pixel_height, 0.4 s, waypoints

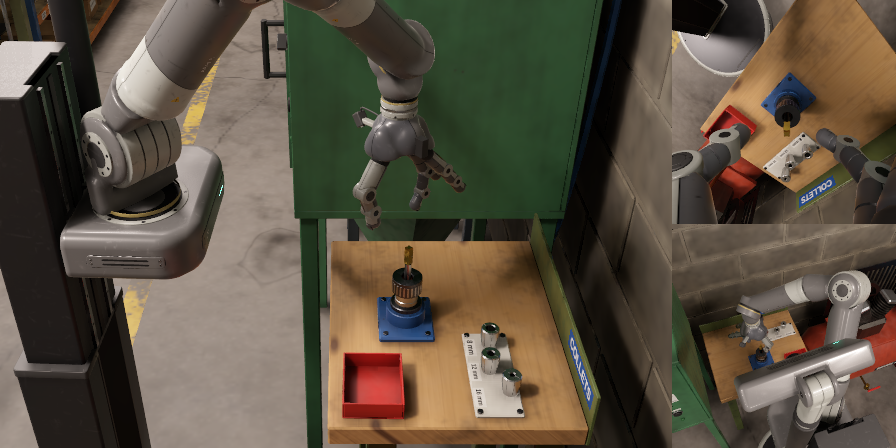R 99 791 1209, 0 100 -6, 78 4 62, 74, tips 0 -50 176, 30 125 157, 0 47 178, -30 125 157. Camera 1028, 0 56 83, 100 0 0

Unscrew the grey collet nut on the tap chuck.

R408222222507541499500t500500500i500500500m500501500r500500500
